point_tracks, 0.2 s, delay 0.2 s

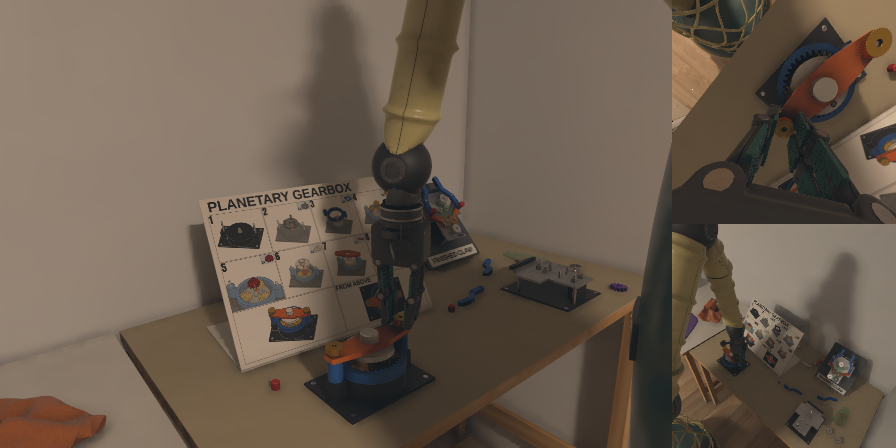R 103 138 750, 3 96 27, -91 -8 41, 22. Base. Camera 431, -3 -97 -26
0: (400.0, 237.5, 0.717)
1: (412.7, 311.9, 0.741)
2: (386.9, 307.7, 0.758)
base: (0.000, 0.000, 0.000)

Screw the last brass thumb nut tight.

0: (399.6, 238.0, 0.716)
1: (401.3, 312.9, 0.739)
2: (396.1, 307.6, 0.758)
